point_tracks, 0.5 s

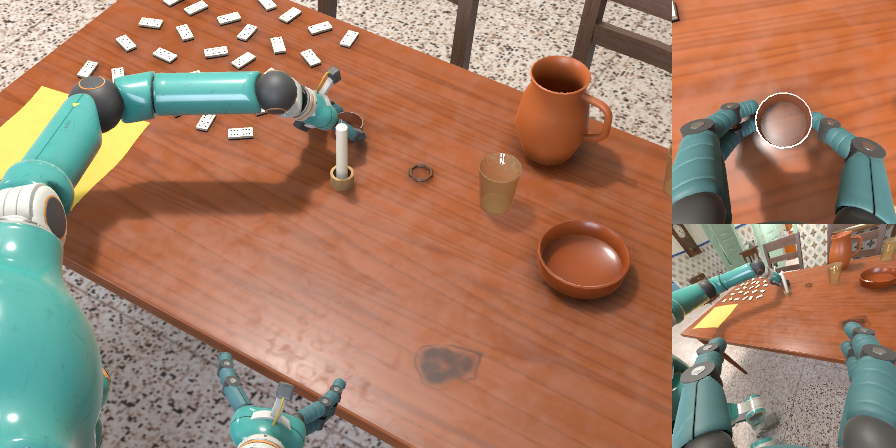R -70 197 1426, 10 -46 88, 96 29 5, 126, tips 0 -75 146, 12 74 147, -12 74 147. L 19 -185 2073, 51 15 85, 66 57 -50, 56, tips 0 37 145, 12 -36 146, -12 -36 146. Camera 1427, -1 -68 -74
0: (265.5, 437.1, 1.320)
1: (224.6, 361.3, 1.422)
2: (334.6, 393.8, 1.429)
3: (0.000, -0.075, 0.146)
4: (0.012, 0.074, 0.147)
5: (-0.012, 0.074, 0.147)
10: (311.0, 107.7, 1.971)
11: (358.9, 134.1, 2.054)
12: (331.9, 112.7, 2.092)
13: (0.000, 0.037, 0.145)
14: (0.012, -0.036, 0.146)
15: (-0.012, -0.036, 0.146)

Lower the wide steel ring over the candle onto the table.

10: (308.6, 84.3, 1.910)
11: (355.6, 110.5, 1.996)
12: (333.4, 93.0, 2.027)
13: (0.000, 0.030, 0.144)
14: (0.012, -0.031, 0.146)
15: (-0.012, -0.032, 0.146)
